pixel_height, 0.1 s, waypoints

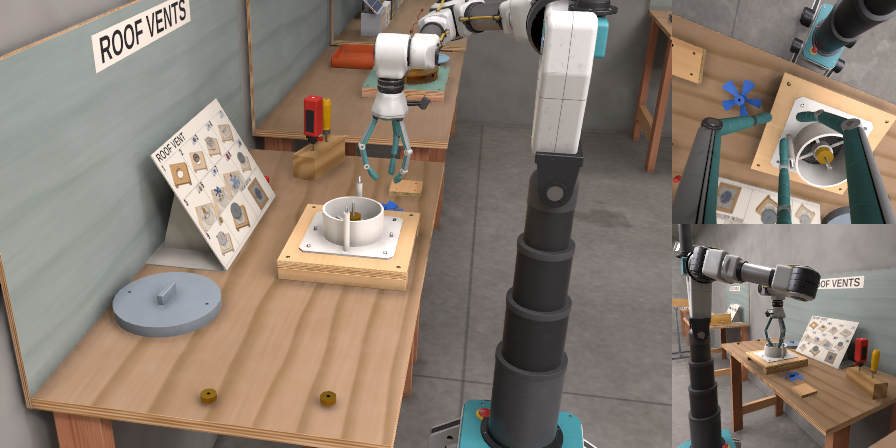R 124 697 1713, 0 100 -1, -35 0 -94, 43, tips 0 -28 200, 25 14 200, -24 14 200. Base. Camera 850, 0 43 90, 100 0 0

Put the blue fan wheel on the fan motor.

R383177107501505500499t500500500i500500500m500500500 B499500500
